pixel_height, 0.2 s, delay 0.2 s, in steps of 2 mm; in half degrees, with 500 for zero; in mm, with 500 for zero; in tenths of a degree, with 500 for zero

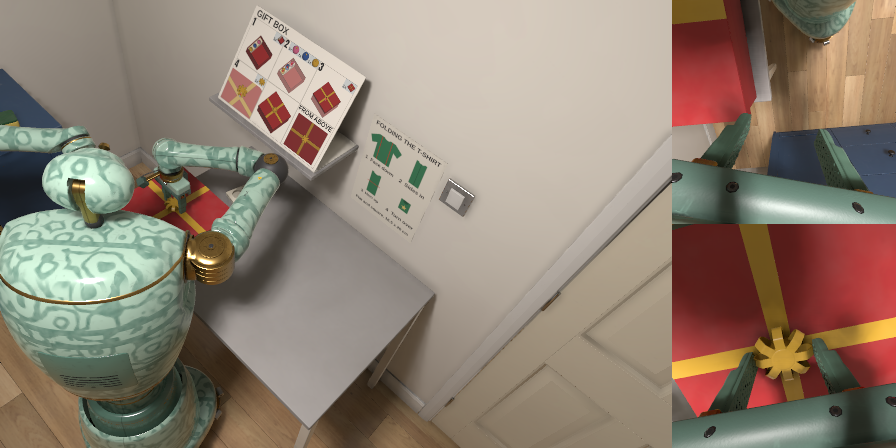R -304 1196 998, 0 100 0, -75 0 66, 61. L -519 1148 949, 0 100 0, -87 0 -49, 70. Base. Camera 2097, 13 77 63, 99 -16 0

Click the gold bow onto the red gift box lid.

R174203447500500500497 L092195474 B500500500
